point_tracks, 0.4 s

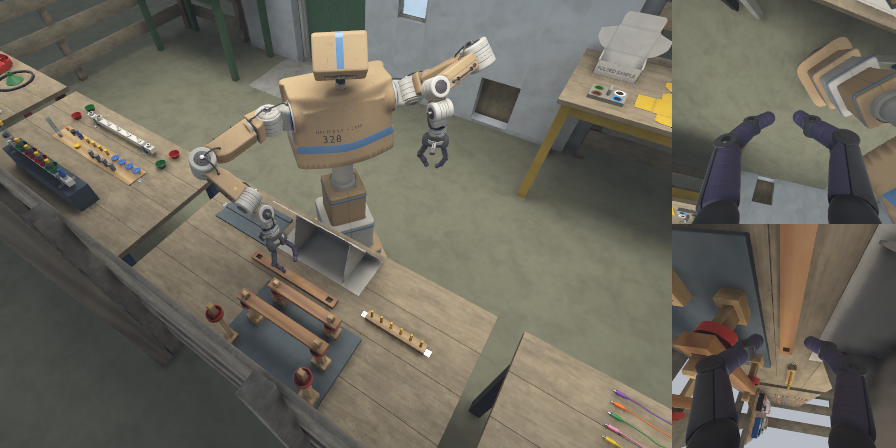R -180 154 1455, 35 81 47, 57 -58 58, 48, tips 0 -33 146, 0 32 146. L 359 -224 1420, 8 62 78, -96 -16 23, 20, tips 0 19 146, 0 -18 147. Base. Camera 2200, -4 -61 -79
0: (274.7, 238.3, 1.399)
1: (282.3, 268.9, 1.435)
2: (293.8, 257.5, 1.474)
3: (0.000, -0.033, 0.146)
4: (0.000, 0.032, 0.146)
10: (434.7, 137.6, 1.326)
11: (425.4, 162.4, 1.425)
12: (436.4, 163.8, 1.415)
13: (0.000, 0.019, 0.146)
14: (0.000, -0.018, 0.147)
base: (0.000, 0.000, 0.000)

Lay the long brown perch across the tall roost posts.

0: (276.9, 246.9, 1.444)
1: (284.2, 276.3, 1.480)
2: (295.3, 265.1, 1.520)
4: (0.000, 0.032, 0.147)
10: (434.7, 137.6, 1.326)
11: (425.3, 162.5, 1.425)
12: (436.4, 163.8, 1.415)
14: (0.000, -0.019, 0.147)
